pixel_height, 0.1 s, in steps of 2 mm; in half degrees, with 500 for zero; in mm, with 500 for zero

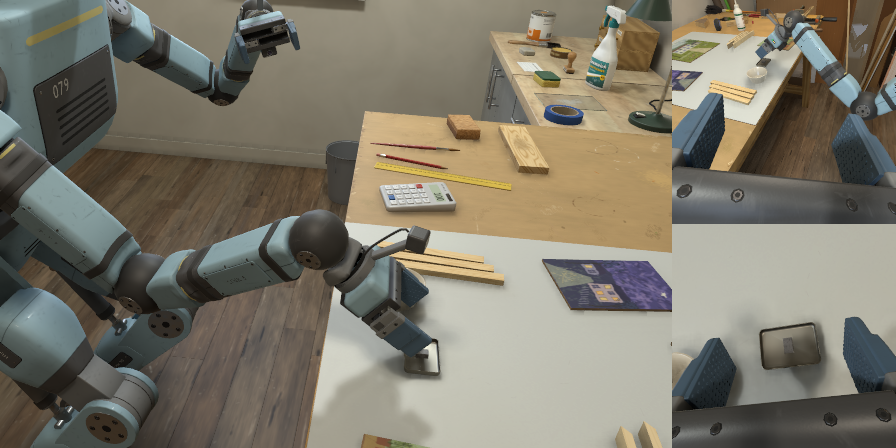R 133 518 634, 77 63 -7, -10 0 -100, 94. L -117 314 1214, 26 12 -96, -94 25 -22, 94. Camera 1495, 3 51 86, 100 -5 0

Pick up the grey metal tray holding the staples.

R418332475500500500500 L269045591
